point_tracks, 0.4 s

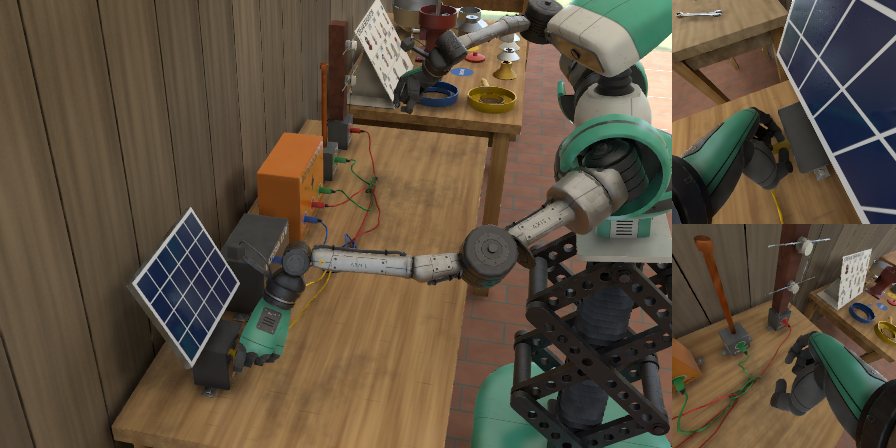R 161 -284 1920, -34 89 31, -28 -41 87, 15, tips 17 26 106, 17 68 108, 6 43 75, -10 40 67, -22 39 59. L -171 241 1387, -34 59 73, 22 -71 67, 1, tips 17 -38 106, 18 -61 108, 6 -45 62, -10 -43 55, -22 -42 50. Base. Camera 1807, 0 -85 -53
0: (416.2, 65.2, 1.883)
1: (401.1, 112.5, 1.905)
2: (396.2, 108.6, 1.935)
3: (0.017, 0.026, 0.106)
4: (0.017, 0.068, 0.108)
5: (0.006, 0.043, 0.075)
6: (-0.010, 0.040, 0.067)
7: (-0.022, 0.039, 0.059)
10: (259.0, 323.0, 1.299)
11: (242.9, 350.6, 1.394)
12: (239.5, 360.0, 1.380)
13: (0.017, -0.038, 0.106)
14: (0.018, -0.061, 0.108)
15: (0.006, -0.045, 0.062)
16: (-0.010, -0.043, 0.055)
17: (-0.022, -0.042, 0.050)
base: (0.000, 0.000, 0.000)

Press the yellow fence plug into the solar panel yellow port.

0: (416.2, 65.2, 1.883)
1: (401.1, 112.5, 1.905)
2: (396.2, 108.5, 1.936)
4: (0.017, 0.069, 0.108)
6: (-0.010, 0.040, 0.066)
7: (-0.021, 0.039, 0.059)
10: (258.9, 323.2, 1.298)
11: (243.0, 350.6, 1.394)
12: (239.3, 360.5, 1.379)
13: (0.016, -0.036, 0.106)
14: (0.017, -0.063, 0.109)
15: (0.007, -0.046, 0.062)
base: (0.000, 0.000, 0.001)
